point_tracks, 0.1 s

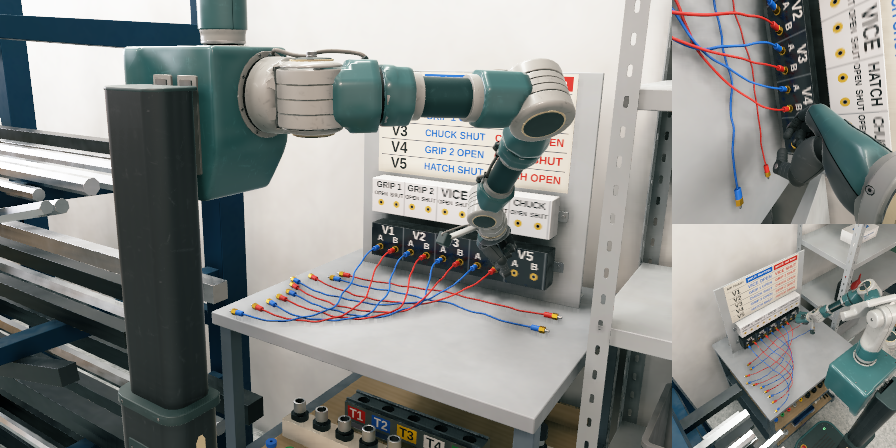R 369 111 1385, 48 84 24, -5 -25 97, 6, tips 17 32 107, 18 63 108, 6 43 74, -10 40 66, -21 39 60. Base. Camera 562, 0 -97 -26
0: (479.7, 227.5, 1.356)
1: (505.0, 275.3, 1.372)
2: (501.4, 271.4, 1.397)
3: (0.017, 0.032, 0.107)
4: (0.018, 0.063, 0.108)
5: (0.006, 0.043, 0.074)
6: (-0.010, 0.040, 0.066)
7: (-0.021, 0.039, 0.060)
base: (0.000, 0.000, 0.000)

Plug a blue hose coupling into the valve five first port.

0: (482.2, 229.7, 1.353)
1: (507.4, 279.0, 1.361)
2: (505.5, 275.0, 1.387)
3: (0.017, 0.031, 0.107)
4: (0.017, 0.062, 0.108)
6: (-0.010, 0.041, 0.066)
